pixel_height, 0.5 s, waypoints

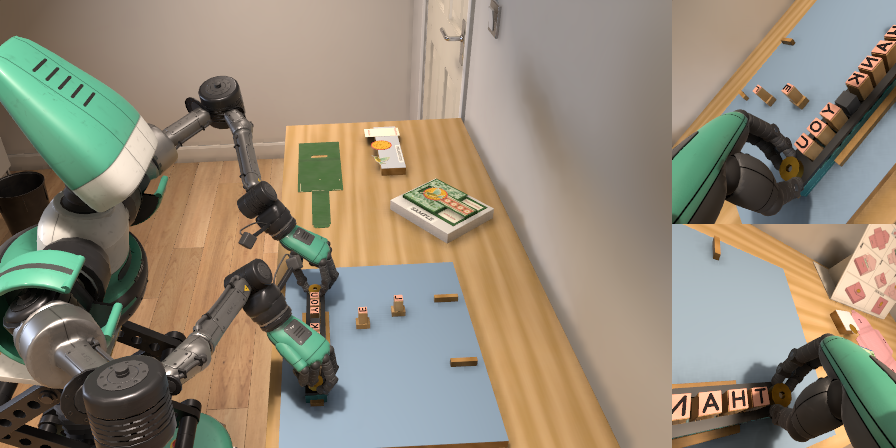R -63 840 745, 4 100 -2, 84 -4 -54, 17, tips 12 30 124, 24 62 125, 5 63 126, -10 43 56, -22 42 51. L -71 840 997, 6 100 -1, -95 6 30, 17, tips 18 -30 124, 25 -64 126, 6 -61 124, -10 -42 56, -22 -42 50. Base. Camera 899, -2 56 83, 100 3 0

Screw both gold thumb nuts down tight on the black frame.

R314379058500522501485t508527490i497486495m501484493r500500500l501499500 L314286058500522500485t497472489i497518494m500510495r500499500l500500500 B500500500
